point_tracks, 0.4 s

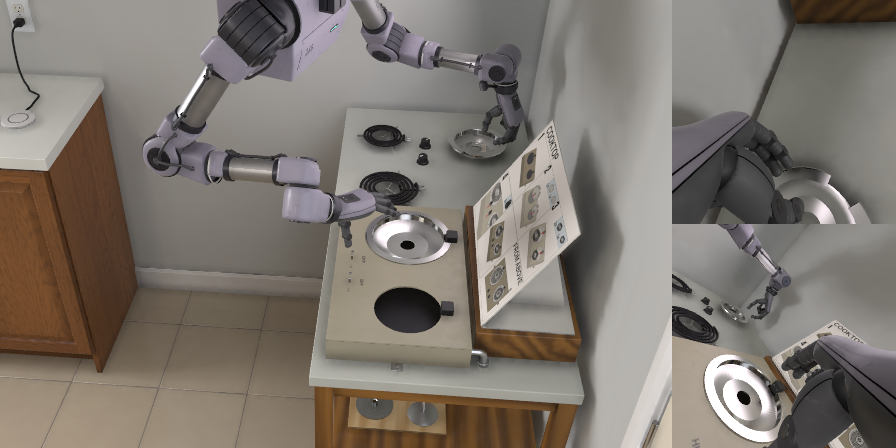R 69 2 1730, 37 60 71, 72 -67 19, 96, tips 15 -12 123, 26 105 124, 5 106 125, -16 106 122, -40 102 103. L 441 -253 2176, -36 51 78, -67 -73 16, 33, tips 15 -23 124, 23 -70 125, 5 -71 125, -11 -40 66, -27 -38 59. Base. Camera 1219, 1 -79 -61
0: (346.4, 190.2, 1.645)
1: (347.3, 241.4, 1.719)
2: (384.0, 206.7, 1.741)
3: (0.015, -0.012, 0.123)
4: (0.026, 0.105, 0.124)
5: (0.005, 0.106, 0.125)
6: (-0.016, 0.106, 0.122)
7: (-0.040, 0.102, 0.103)
10: (514.4, 106.6, 2.083)
11: (484.7, 126.6, 2.180)
12: (497.8, 139.8, 2.172)
13: (0.015, -0.023, 0.124)
14: (0.023, -0.070, 0.125)
15: (0.005, -0.071, 0.125)
16: (-0.011, -0.040, 0.066)
17: (-0.027, -0.038, 0.059)
base: (0.000, 0.000, 0.000)

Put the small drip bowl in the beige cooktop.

10: (518.2, 113.4, 2.087)
11: (492.3, 130.0, 2.195)
12: (502.5, 144.8, 2.181)
14: (0.022, -0.070, 0.125)
15: (0.005, -0.070, 0.125)
16: (-0.012, -0.040, 0.065)
